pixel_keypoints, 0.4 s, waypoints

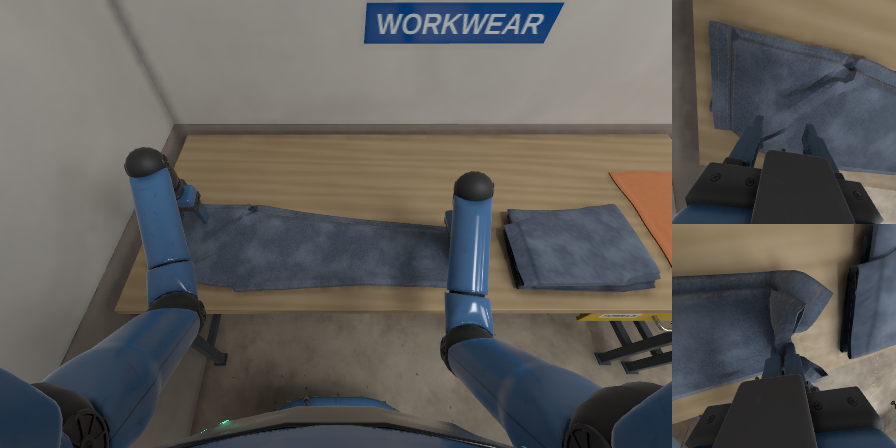R 339 45 827, 24 52 82, 97 -13 -20, 8. L -388 -18 834, 0 46 89, 100 0 0, 57. Base. Head 0 55. Camera 1605, 0 -57 -82

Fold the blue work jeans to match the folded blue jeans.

R629487499620523498628522500 L337453499372489500343489500 B500500500 E501500
